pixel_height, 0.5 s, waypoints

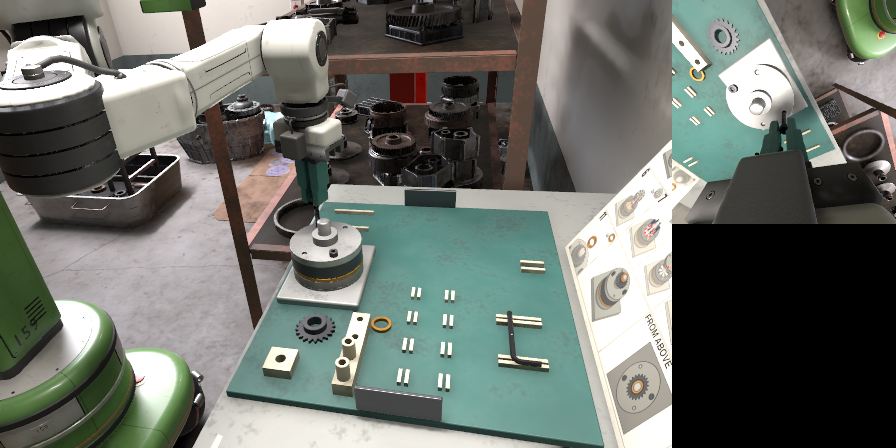R -64 363 696, 0 100 0, -83 0 56, 12. Base. Camera 507, -4 52 85, 100 8 0

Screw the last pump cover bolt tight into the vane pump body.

R315201129500495499488 B500500500
